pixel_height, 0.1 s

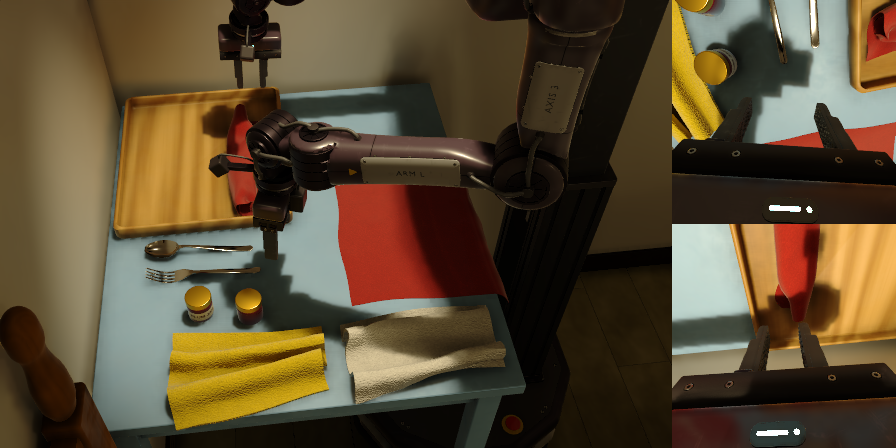R -162 906 1159, -6 99 10, -99 -5 -13, 32. L -95 937 798, -4 100 0, 19 1 98, 70. Base. Camera 1039, 0 75 66, 100 0 0

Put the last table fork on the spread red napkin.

R250079133 L257234100501488502497 B500500500
